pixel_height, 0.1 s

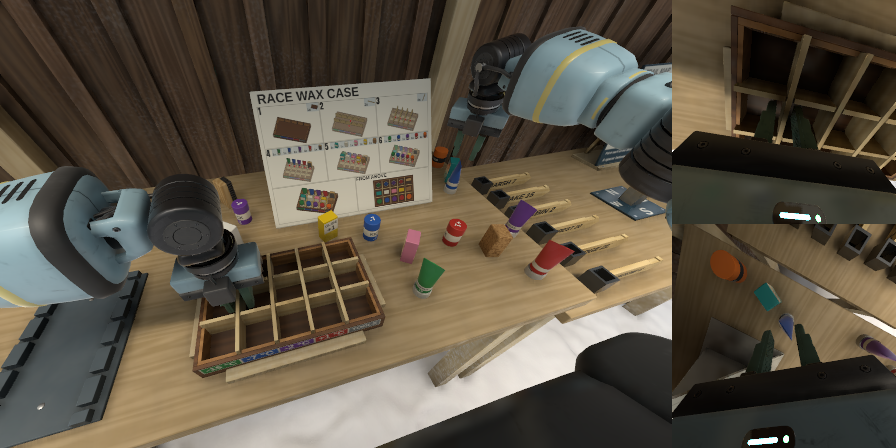R 328 305 564, 12 98 17, 82 0 -57, 30. L -167 393 202, 0 100 0, 96 0 27, 22. Base. Head -16 45. Camera 427, 0 71 71, 100 0 0

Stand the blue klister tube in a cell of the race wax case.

R464152120500495500500 L239301034
